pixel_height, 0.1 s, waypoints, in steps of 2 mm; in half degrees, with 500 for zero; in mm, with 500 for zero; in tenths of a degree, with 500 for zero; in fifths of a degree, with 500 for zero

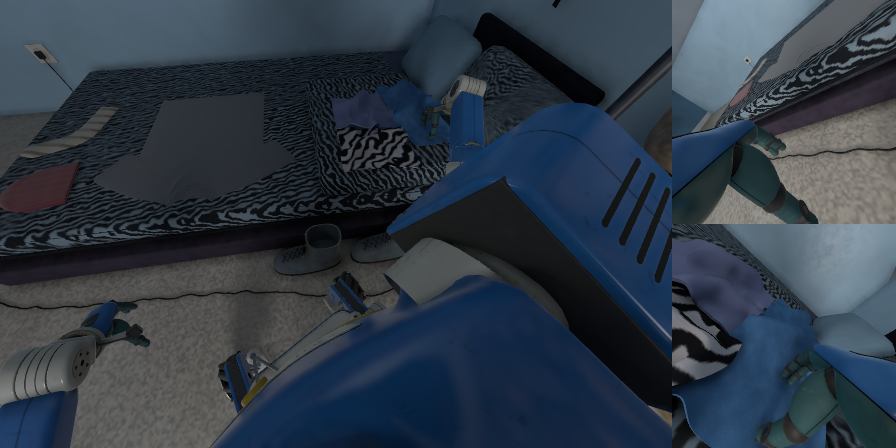R 344 532 745, 0 100 1, -4 -1 100, 68, tips 15 5 124, 21 88 125, 4 87 125. L -485 593 77, 1 100 0, 68 0 -74, 92, tips 15 7 124, 21 -99 126, 4 -101 125. Base. Head -37 59. Camera 840, 0 85 52, 100 0 0

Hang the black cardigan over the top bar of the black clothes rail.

R425132146499500500499t500500500i500500500m500501500 L136323123500501500499t500500500i500498499m500500499 B501501500
